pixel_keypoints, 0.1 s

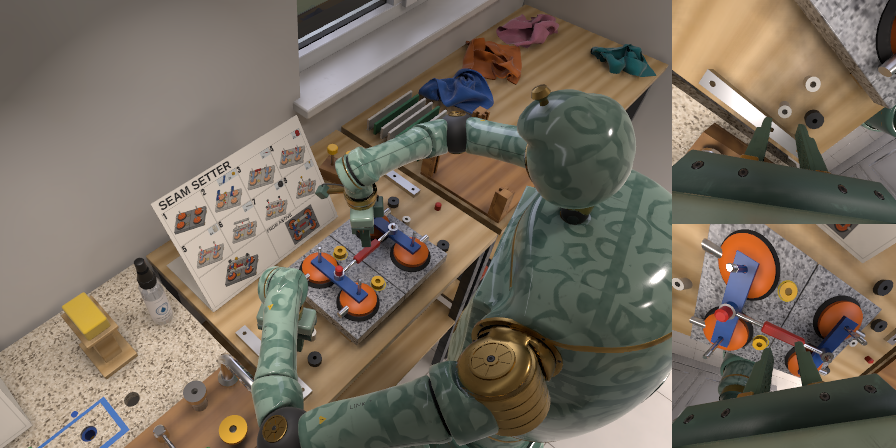R 69 26 1236, 12 64 76, 4 -77 64, 31. L -98 253 1158, 0 65 76, 97 18 -15, 34. Base. Camera 1123, 2 -64 -77

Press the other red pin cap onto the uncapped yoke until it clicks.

R541446526544511524544486524 L450634506465682506441673505 B500500500
